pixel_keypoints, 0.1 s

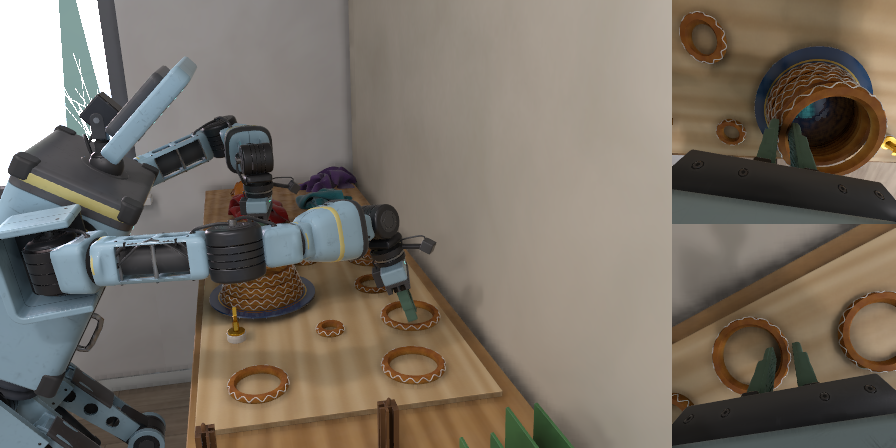R 155 181 1301, 37 89 27, -7 32 -95, 24. L -176 46 1510, 4 95 32, -1 32 -95, 16. Base. Camera 652, -4 -95 -32

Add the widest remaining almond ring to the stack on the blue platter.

R554553500 L423457501426531503427525498
